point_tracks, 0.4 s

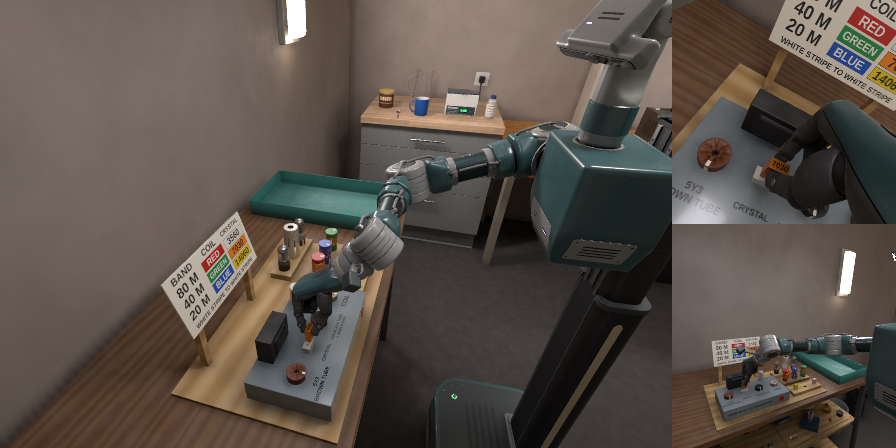R -52 202 700, -9 93 36, -96 -18 22, 1, tips 17 35 125, 17 57 127, 6 45 65, -10 42 58, -22 41 52. Base. Camera 668, 0 -84 -54
0: (312.8, 272.1, 0.657)
1: (313.6, 327.4, 0.698)
2: (303.4, 324.8, 0.702)
3: (0.017, 0.035, 0.125)
4: (0.017, 0.057, 0.127)
5: (0.006, 0.045, 0.065)
6: (-0.010, 0.042, 0.058)
7: (-0.022, 0.041, 0.052)
base: (0.000, 0.000, 0.000)

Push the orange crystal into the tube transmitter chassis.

0: (312.1, 272.9, 0.658)
1: (311.4, 327.5, 0.700)
2: (301.8, 324.9, 0.705)
3: (0.017, 0.045, 0.122)
4: (0.018, 0.046, 0.123)
6: (-0.010, 0.043, 0.058)
7: (-0.021, 0.041, 0.053)
